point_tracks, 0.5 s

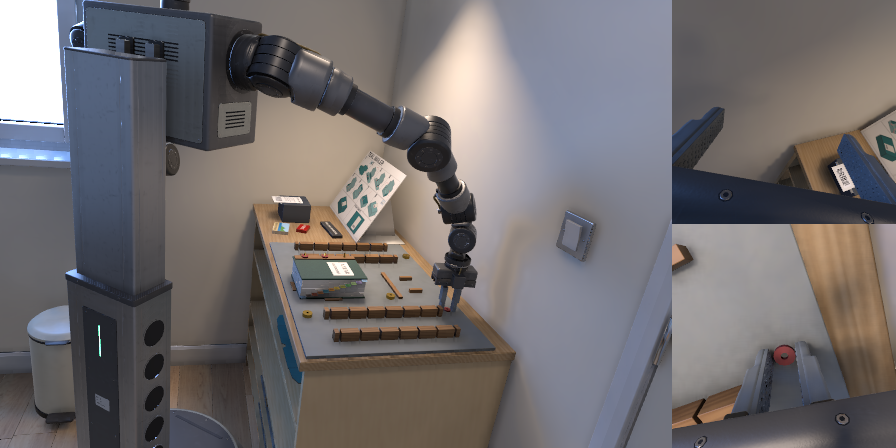R 310 229 1378, -12 94 33, 99 9 11, 23. L -459 -446 1762, 13 19 97, 97 16 -16, 110. Base. Camera 652, 12 -94 -33
0: (455.0, 266.2, 1.338)
1: (439.0, 304.9, 1.376)
2: (453.9, 305.9, 1.380)
10: (191.7, 81.3, 1.645)
11: (222.8, 99.4, 1.751)
12: (188.7, 95.2, 1.773)
base: (0.000, 0.000, 0.000)

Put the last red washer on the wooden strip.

0: (456.0, 262.4, 1.335)
1: (444.0, 301.7, 1.373)
2: (450.9, 302.1, 1.376)
10: (191.7, 81.3, 1.646)
11: (222.8, 99.4, 1.752)
12: (188.7, 95.1, 1.773)
